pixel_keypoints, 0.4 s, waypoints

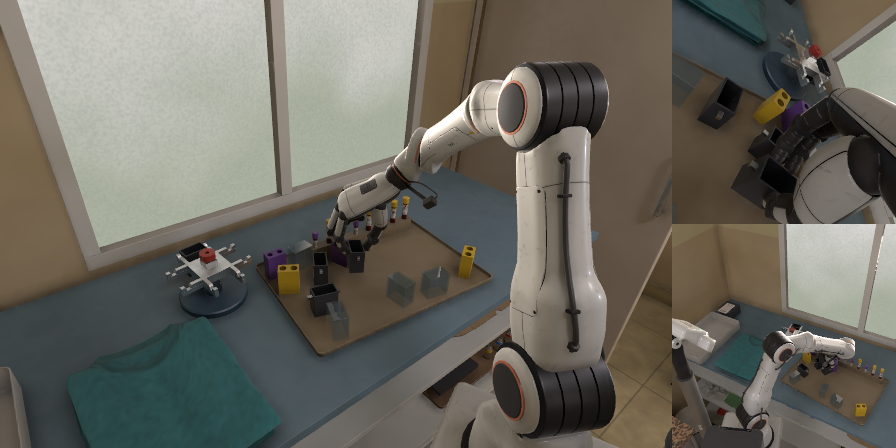R 49 51 1067, -7 75 66, -99 2 -14, 30, tips 22 40 176, 33 91 178, 9 91 178, -14 59 80, -31 59 73. Base. Camera 709, 1 -85 -52

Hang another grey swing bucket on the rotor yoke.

R488450451492510455477512453t502524493i498488497m499489495r499503498l500501499 B500500500
